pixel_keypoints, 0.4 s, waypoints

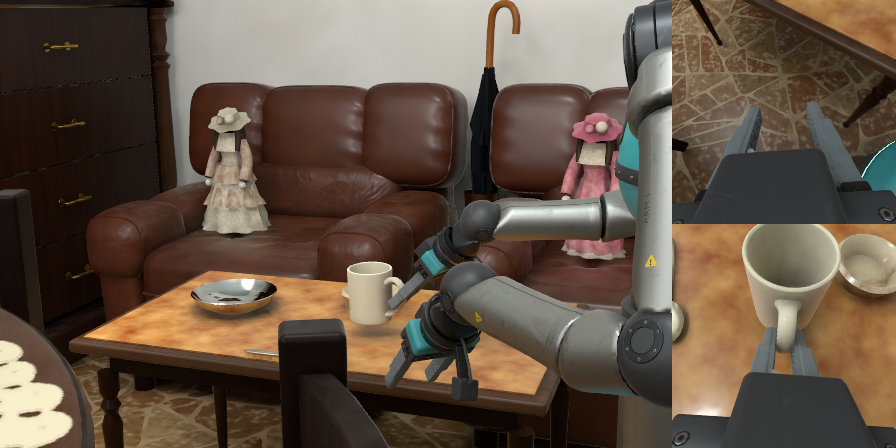R 110 132 1577, -53 59 60, 62 -21 76, 14. L 99 197 1177, -21 53 82, 95 -10 31, 45. Camera 1007, -3 -97 -22

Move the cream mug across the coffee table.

R645596387605654411616650402 L603665500597719500552730500
